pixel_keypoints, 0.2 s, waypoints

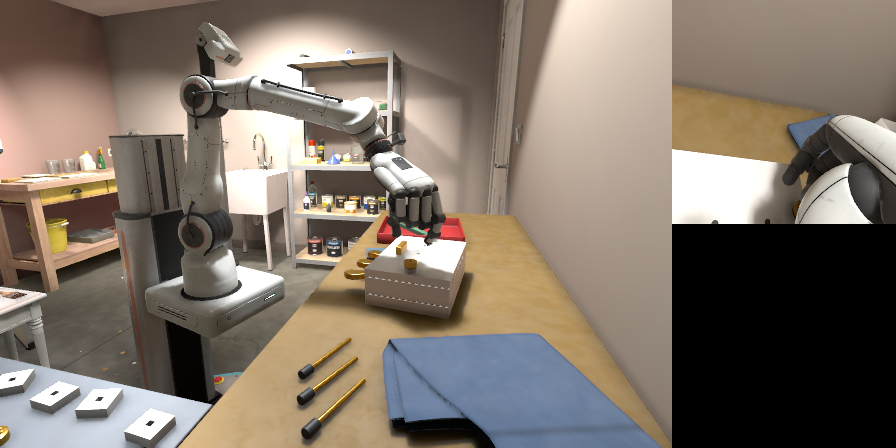R 178 25 855, 8 95 30, 61 19 -77, 50, tips 21 14 177, 21 109 173, 9 62 105, -14 57 94, -30 55 84. Base. Camera 385, -2 -97 -24

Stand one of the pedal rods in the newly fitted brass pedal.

R567443441560520440580528449t500510494i502489484m500500500r500500500l500501499 B500500500
